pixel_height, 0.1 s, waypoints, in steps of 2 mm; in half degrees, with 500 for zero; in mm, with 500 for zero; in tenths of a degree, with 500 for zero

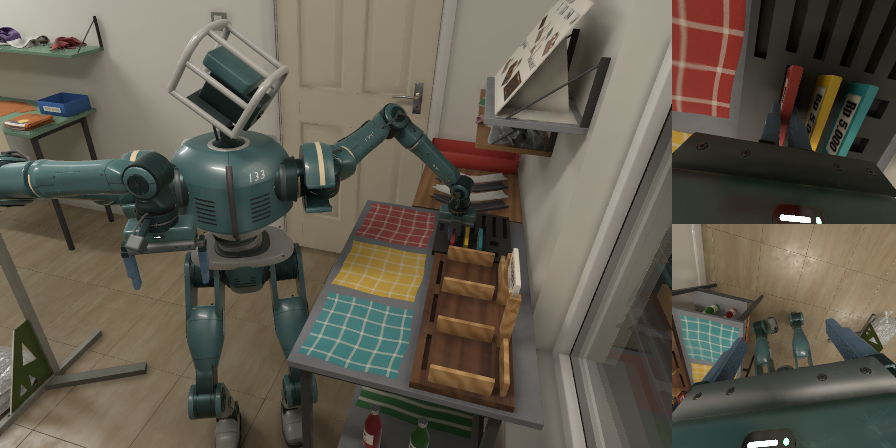R -293 528 660, 0 100 0, -99 0 -17, 110. L 410 829 1279, 6 98 19, 96 -1 -28, 11. Base. Camera 1629, 1 52 85, 100 -2 0

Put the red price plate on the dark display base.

R171277551 L453232407500499500489 B500500500
